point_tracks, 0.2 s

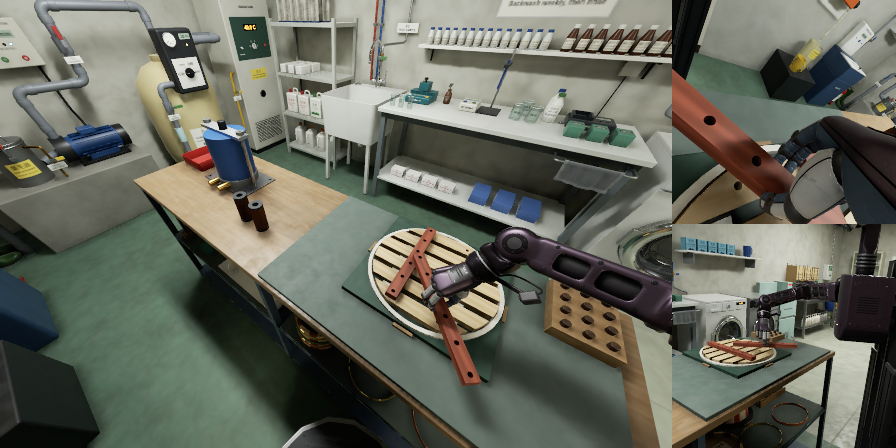R 237 183 512, 0 74 68, -100 5 -5, 25, tips 13 20 104, 20 57 105, 5 57 105, -9 35 47, -18 35 43. Base. Head 6 43. Camera 582, 0 -73 -68
0: (458.5, 272.3, 0.431)
1: (448.4, 302.5, 0.514)
2: (429.2, 303.8, 0.511)
3: (0.013, 0.020, 0.104)
4: (0.020, 0.057, 0.105)
5: (0.005, 0.057, 0.105)
6: (-0.009, 0.035, 0.047)
7: (-0.018, 0.035, 0.043)
base: (0.000, 0.000, 0.000)
head: (0.101, 0.748)

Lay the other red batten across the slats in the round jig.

0: (464.4, 262.5, 0.448)
1: (451.5, 294.3, 0.529)
2: (438.1, 293.1, 0.531)
3: (0.015, 0.035, 0.100)
4: (0.019, 0.049, 0.103)
5: (0.005, 0.051, 0.102)
7: (-0.018, 0.034, 0.044)
